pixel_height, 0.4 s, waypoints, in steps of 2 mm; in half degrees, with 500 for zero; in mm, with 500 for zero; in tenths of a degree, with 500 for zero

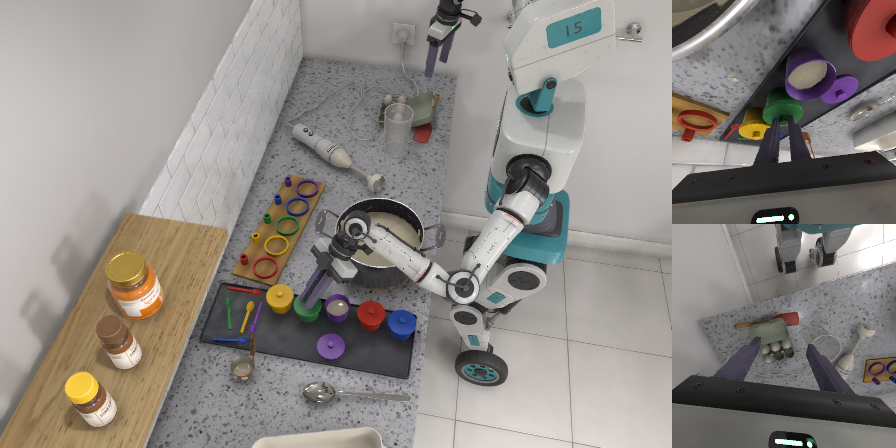R 308 1127 1568, -6 100 4, -58 0 -82, 85. L -87 1338 835, -51 78 -36, 56 -1 -83, 15. Base. Camera 2320, -1 77 63, 100 1 0

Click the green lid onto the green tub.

R435065597 L307300491501500498525 B500500500
